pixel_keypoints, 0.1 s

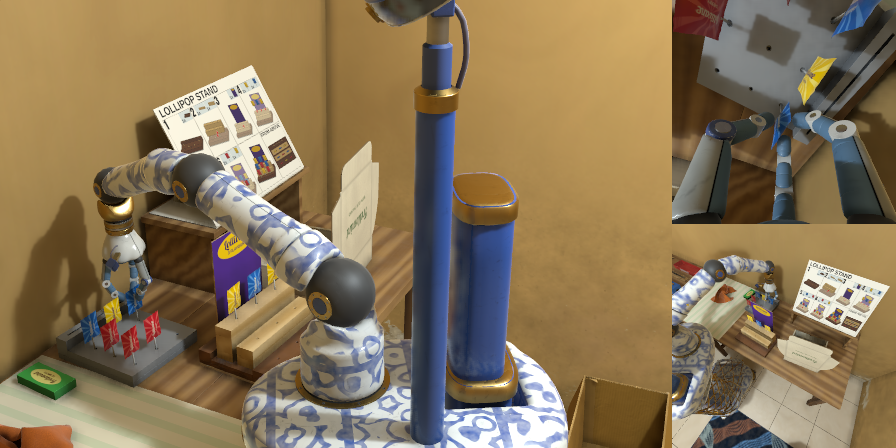R -443 147 1891, 5 90 43, -86 -18 48, 25, tips 0 -21 147, 17 10 146, -18 10 147. Base. Camera 1038, 0 -90 -43

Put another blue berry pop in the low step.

R287526500303603501289597499t500501500i499500500m500500500 B500500500
